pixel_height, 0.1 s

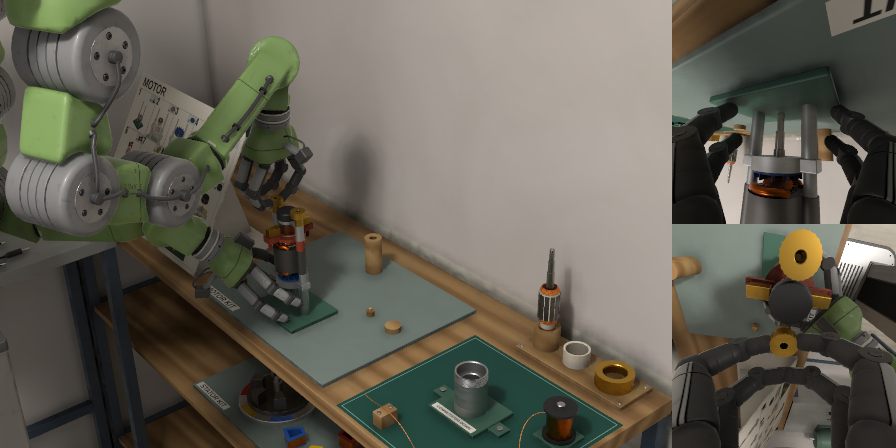R -148 725 1492, -11 99 10, -68 0 -73, 17, tips 17 -16 131, 18 17 131, -18 5 131, -18 -5 130. L -128 886 1456, 75 66 9, -14 2 99, 92, tips 18 54 147, 18 -54 146, -18 -54 147, -18 54 147. Base. Camera 927, -2 46 89, 100 5 0

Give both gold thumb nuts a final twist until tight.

R268200201500500500485t502528476i500461465m500464461r500536462 L283298027504500502499t500499500i500500501m500499500r500500500 B500500500
